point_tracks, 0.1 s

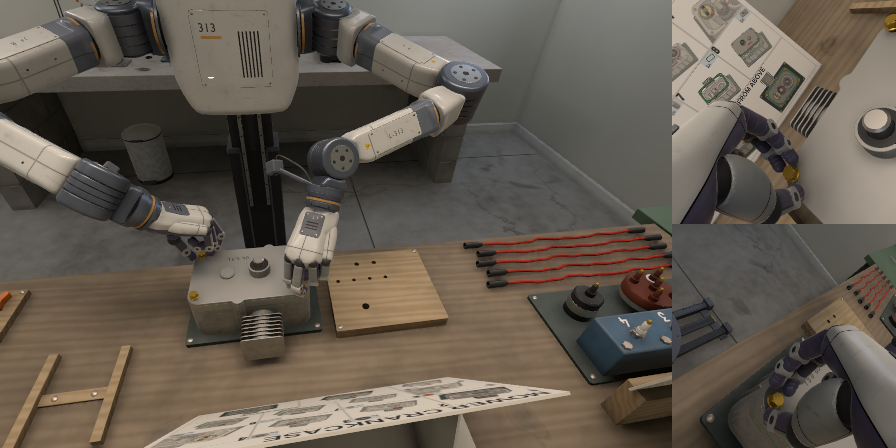R -264 53 690, 2 76 65, 84 -36 40, 17, tips 15 31 125, 24 63 125, 7 63 125, -10 40 66, -21 39 59. L -60 102 640, -4 80 60, 30 -57 77, 17, tips 15 -31 124, 23 -62 125, 7 -63 125, -10 -41 66, -22 -39 59. Base. Camera 604, 3 -77 -63
0: (180.6, 200.9, 0.611)
1: (189.5, 253.8, 0.682)
2: (208.5, 246.4, 0.697)
3: (0.015, 0.031, 0.125)
4: (0.024, 0.063, 0.125)
5: (0.007, 0.063, 0.125)
6: (-0.010, 0.040, 0.066)
7: (-0.021, 0.039, 0.059)
10: (300.7, 226.8, 0.567)
11: (305.5, 272.4, 0.654)
12: (297.8, 286.5, 0.625)
13: (0.015, -0.031, 0.124)
14: (0.023, -0.062, 0.125)
15: (0.007, -0.063, 0.125)
16: (-0.010, -0.041, 0.066)
17: (-0.022, -0.039, 0.059)
base: (0.000, 0.000, 0.000)

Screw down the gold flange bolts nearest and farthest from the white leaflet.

0: (181.3, 202.5, 0.609)
1: (191.7, 256.8, 0.678)
2: (206.3, 245.2, 0.701)
6: (-0.010, 0.041, 0.066)
10: (298.1, 227.2, 0.566)
11: (300.3, 273.2, 0.652)
12: (301.5, 288.1, 0.623)
14: (0.023, -0.063, 0.125)
16: (-0.010, -0.041, 0.065)
17: (-0.021, -0.039, 0.059)
